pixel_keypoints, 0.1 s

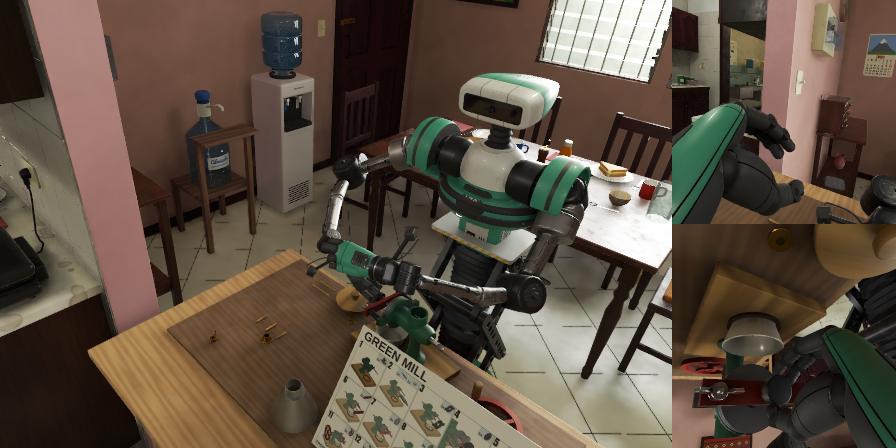R 120 206 1371, 59 39 -70, 36 65 67, 29, tips 13 24 124, 24 68 126, 5 68 125, -10 41 58, -22 40 53. L 4 70 1236, -40 3 92, 83 43 35, 30, tips 15 -24 125, 23 -69 126, 6 -70 126, -10 -40 66, -21 -39 60. Base. Camera 1026, 4 -85 -52

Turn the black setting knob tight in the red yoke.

R515577500540595500541618500t501494500i500507500m501507500r500500503l501500503 L521540500508544499493534501t500500500i500500500m500500500l500500500 B500500500
